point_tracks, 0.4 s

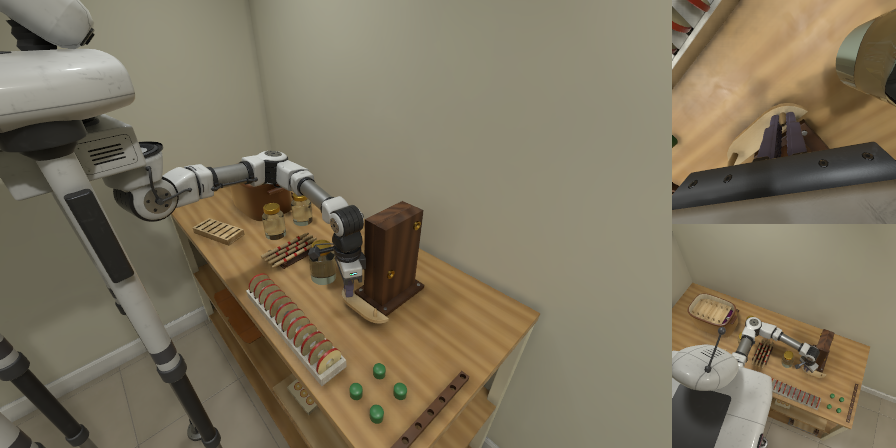R 34 183 859, 4 85 53, -22 -51 83, 9. Base. Camera 1456, -4 -85 -53
0: (346.6, 254.7, 0.796)
1: (348.8, 293.1, 0.847)
2: (346.2, 285.9, 0.871)
base: (0.000, 0.000, 0.000)

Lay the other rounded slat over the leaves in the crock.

0: (345.3, 233.5, 0.764)
1: (347.4, 273.6, 0.819)
2: (345.5, 268.8, 0.835)
